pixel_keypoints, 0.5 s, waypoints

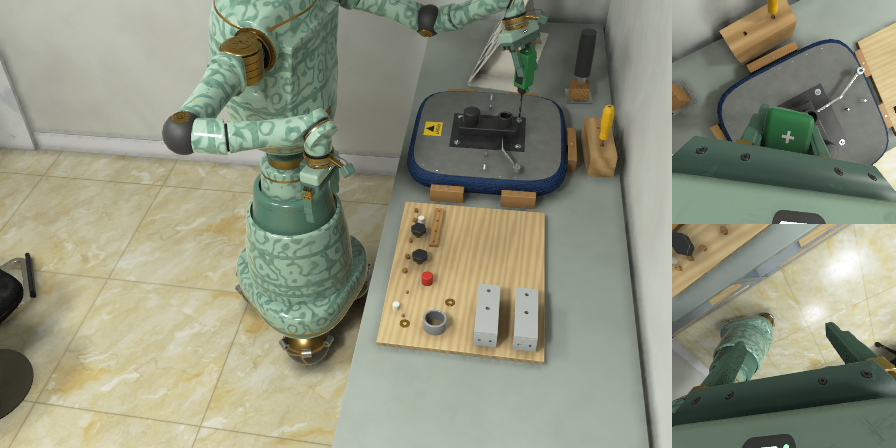R -31 -52 1827, 6 75 66, -45 61 -65, 110. L 533 -432 2151, 32 88 35, -78 45 -43, 42. Base. Camera 1367, -6 -75 -66

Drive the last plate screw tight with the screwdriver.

R483406500 L679209502686273506691269498 B500500500
